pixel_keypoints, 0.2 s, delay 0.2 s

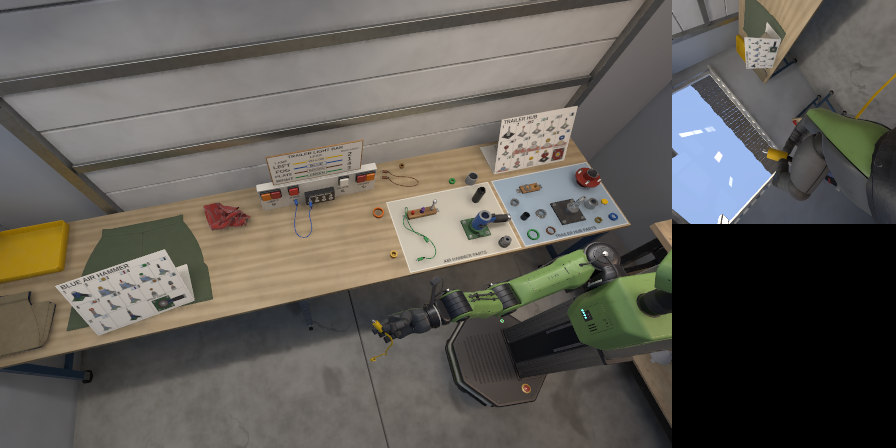R 107 269 883, -73 15 -67, -59 36 72, 3, tips 19 34 107, 18 58 108, 6 46 62, -10 43 56. Base. Camera 1600, 0 -46 -89

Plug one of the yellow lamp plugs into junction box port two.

R570635500544658503540659497t501509496i502491495m500500500r500499501 B517500494
